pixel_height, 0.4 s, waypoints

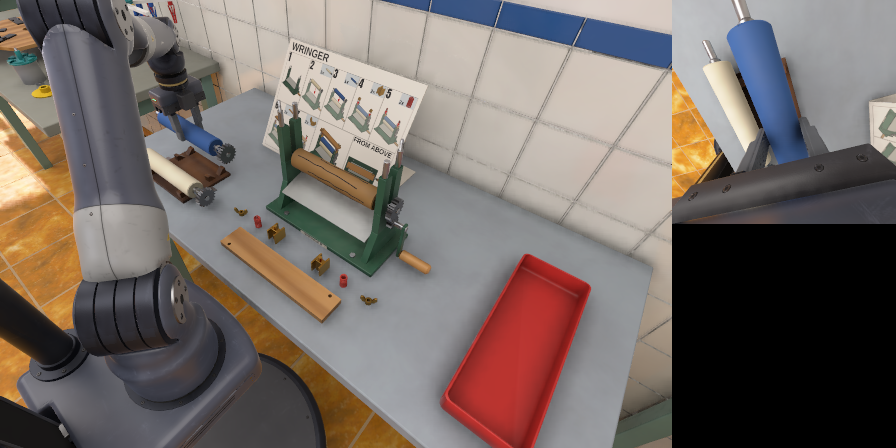R -363 488 778, 0 100 1, 64 -1 77, 45. Camera 607, 1 73 69, 100 -2 0

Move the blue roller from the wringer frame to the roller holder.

R193144076500500500490
